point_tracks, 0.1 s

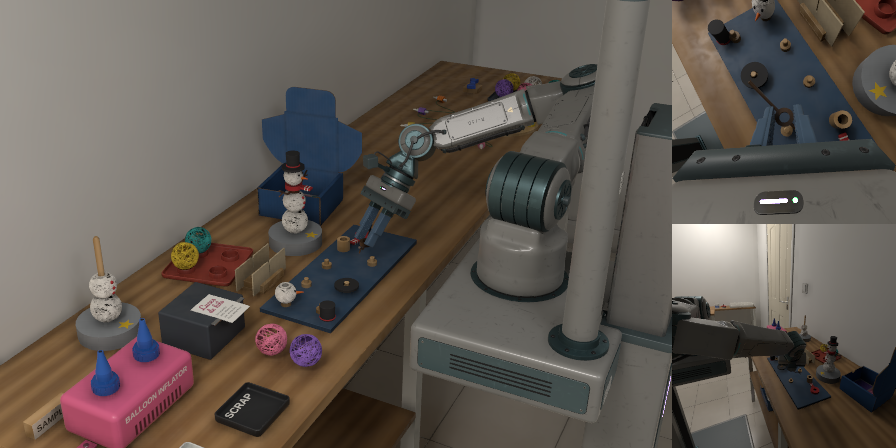R 62 28 1829, -48 88 8, -57 -38 73, 24. Base. Camera 952, -1 -89 -46
0: (392.7, 185.7, 1.820)
1: (371.4, 240.5, 1.813)
2: (358.7, 232.3, 1.845)
base: (0.000, 0.000, 0.000)

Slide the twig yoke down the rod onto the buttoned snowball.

0: (372.7, 176.7, 1.787)
1: (349.7, 231.9, 1.783)
2: (338.7, 224.3, 1.813)
